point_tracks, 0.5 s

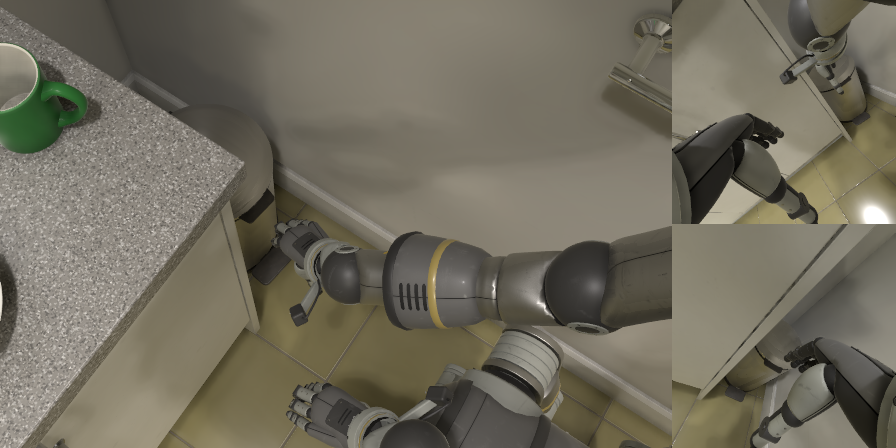R -58 60 1159, -3 34 94, -62 -74 25, 81, tips 13 -10 103, 18 89 104, 3 90 105, -11 90 102, -24 88 86. L 4 241 978, -2 36 93, 83 52 -18, 81, tips 13 10 103, 18 -89 104, 3 -89 105, -11 -90 102, -24 -88 86. Camera 1667, 4 -35 -94
0: (295.1, 236.9, 1.047)
1: (316.9, 288.5, 1.147)
2: (276.3, 237.9, 1.172)
3: (0.013, -0.010, 0.103)
4: (0.018, 0.089, 0.104)
5: (0.003, 0.090, 0.105)
6: (-0.011, 0.090, 0.102)
7: (-0.024, 0.088, 0.086)
10: (340.3, 399.1, 0.865)
11: (371.1, 435.4, 0.968)
12: (305.1, 390.3, 0.987)
13: (0.013, 0.010, 0.103)
14: (0.018, -0.089, 0.104)
15: (0.003, -0.089, 0.105)
16: (-0.011, -0.090, 0.102)
17: (-0.024, -0.088, 0.086)

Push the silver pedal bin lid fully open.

0: (296.1, 248.4, 1.092)
1: (317.5, 297.3, 1.192)
2: (278.4, 248.6, 1.218)
10: (338.4, 404.5, 0.910)
11: (368.7, 439.0, 1.013)
12: (305.6, 395.8, 1.032)
